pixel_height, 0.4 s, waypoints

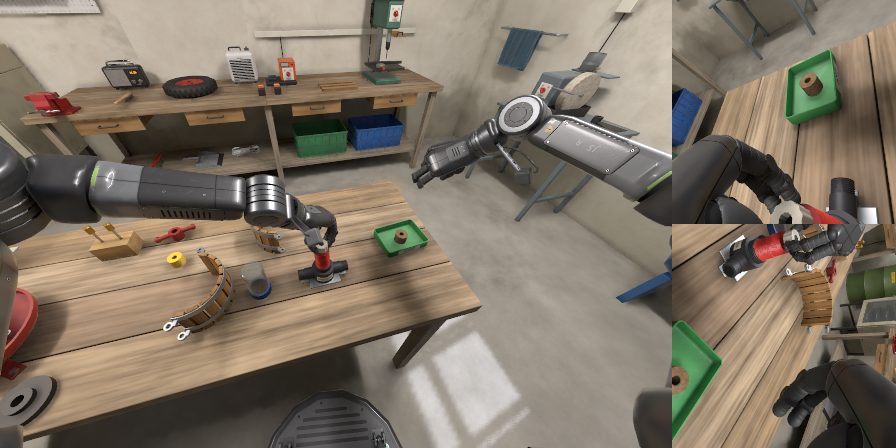R 261 348 509, 4 84 55, -97 15 -17, 50, tips 15 14 124, 24 79 125, 6 79 125, -10 40 66, -22 39 60. L -35 441 358, 0 100 1, -71 0 -71, 22, tips 15 -28 124, 24 -65 126, 6 -65 126, -10 -43 56, -22 -42 51. Base. Head -4 42. Camera 586, 0 72 70, 100 0 0

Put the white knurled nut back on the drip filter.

R431179238500500500501t500500500i500500500m500500500r500500500l500501500 L321244145500563499485t501485496i498511497m500507497r500500500l501501501 B500500500
